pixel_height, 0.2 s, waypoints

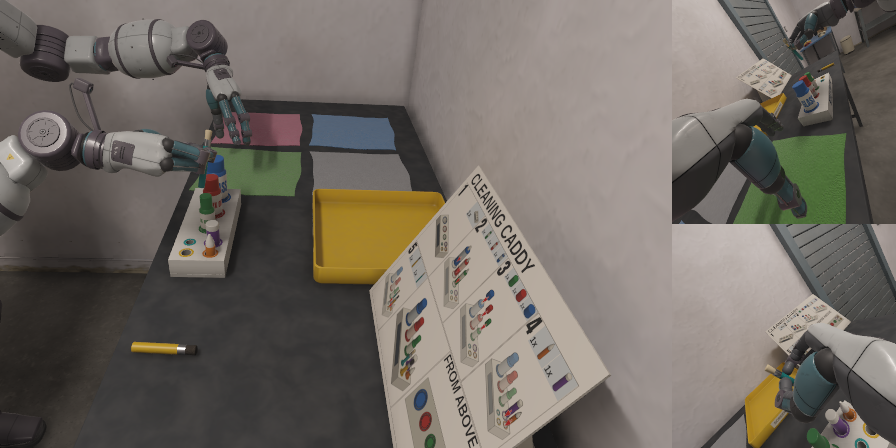R -202 398 830, 77 31 56, 62 -16 -77, 0, tips 24 43 133, 27 70 135, 9 55 81. L -236 514 1189, 15 96 -22, -50 26 82, 119, tips 21 14 152, 30 -130 154, 6 -130 154. Base. Camera 611, 3 54 84, 100 -6 0

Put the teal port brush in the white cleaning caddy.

R201155214511506494500t500502499i500497499m500500500 L228134097 B500500500
